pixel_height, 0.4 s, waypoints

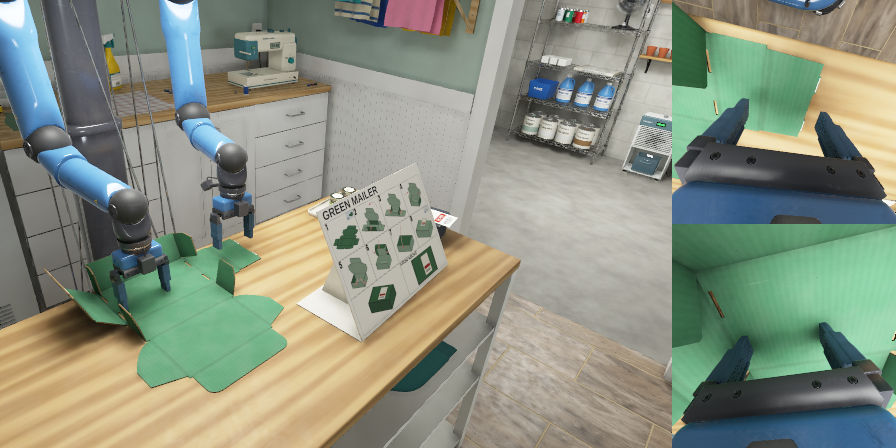R -388 696 872, 5 100 -4, 66 0 75, 94. L -226 661 1091, 1 100 -10, 65 7 76, 94. Base. Camera 711, 4 48 88, 100 -8 0

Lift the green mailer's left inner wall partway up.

R145297004500500500501 L233244030502501504500 B500500500
